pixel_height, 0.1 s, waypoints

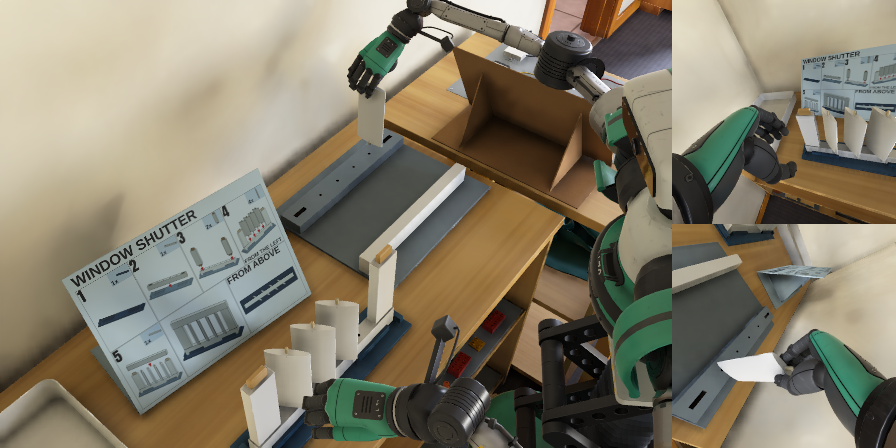R 75 946 1333, -30 93 22, -58 1 -82, 7, tips 13 36 125, 22 58 127, 4 57 127, -13 70 122, -27 73 109. L 8 867 477, -15 92 36, 98 19 -9, 44, tips 12 -17 124, 21 -76 126, 4 -77 125, -12 -77 121, -28 -79 109. Base. Camera 1174, 0 72 69, 100 0 0

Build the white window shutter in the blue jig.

R369084239500501501493t504524491i499491497m501493496l500500500 L343405307500499500501t500501500i500500500m499500500r500501500l501500500 B500500500
